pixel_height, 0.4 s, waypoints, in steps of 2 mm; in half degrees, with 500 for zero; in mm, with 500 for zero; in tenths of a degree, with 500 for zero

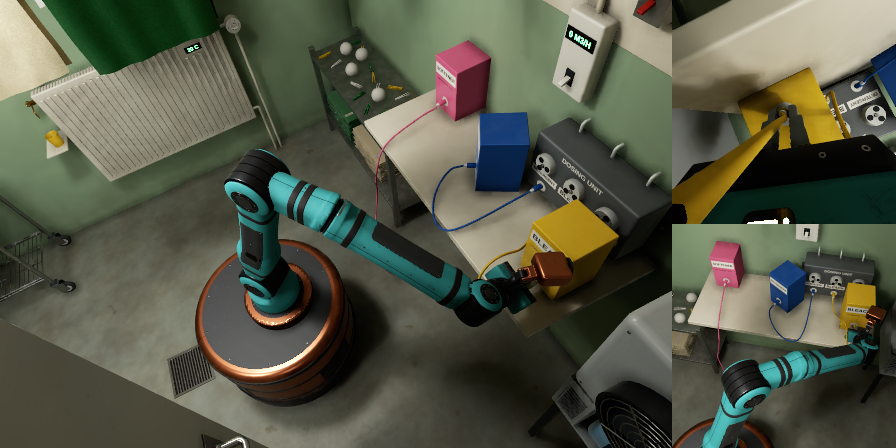R 299 1033 511, 71 51 48, -43 -22 88, 14. Base. Camera 1888, -15 80 57, 98 19 0

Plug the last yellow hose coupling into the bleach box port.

R532276427500500500486 B500500500
